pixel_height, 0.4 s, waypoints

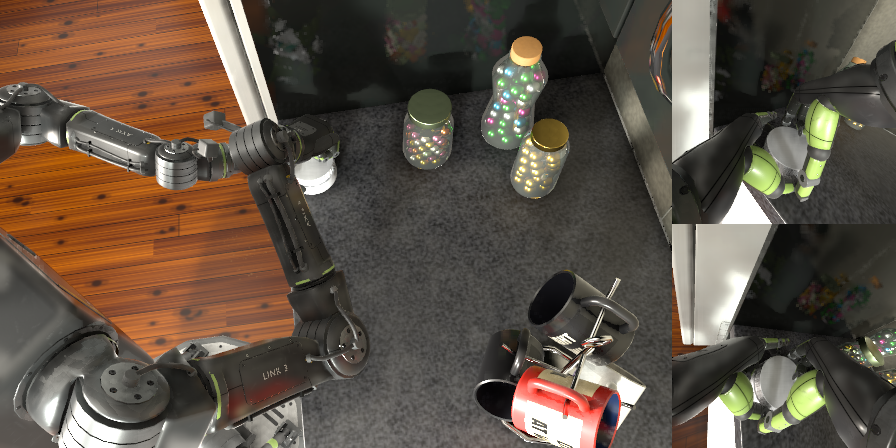R -131 896 560, 0 100 -1, 52 1 85, 70, tips 17 -13 123, 15 101 125, 7 43 74, -10 41 64, -22 39 58. L -137 916 558, 79 53 -30, -40 7 -91, 89, tips 16 -9 125, 25 -131 110, 6 -95 125, -9 -41 59, -21 -40 53. Camera 942, -9 90 44, 100 9 0

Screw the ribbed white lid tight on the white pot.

R309160046500423500496t498504501i500500500m500500501r500500501l501500502 L307168025500500500485t500483498i500498498m500516499r500500501l500500500
